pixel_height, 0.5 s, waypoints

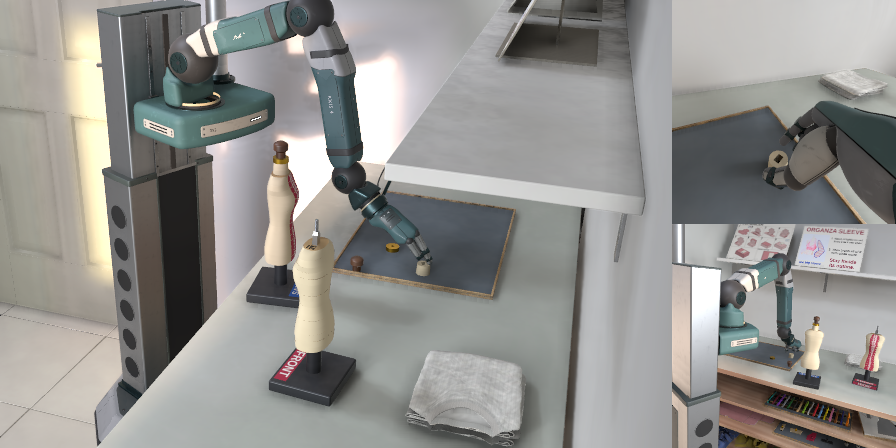R 215 810 1609, 54 81 22, 40 -1 -92, 25, tips 15 19 124, 15 74 125, 6 44 74. Base. Camera 861, 1 42 91, 100 -3 0

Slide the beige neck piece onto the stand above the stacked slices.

R421264027501502498499t500500501i500500500m500500500 B500500500
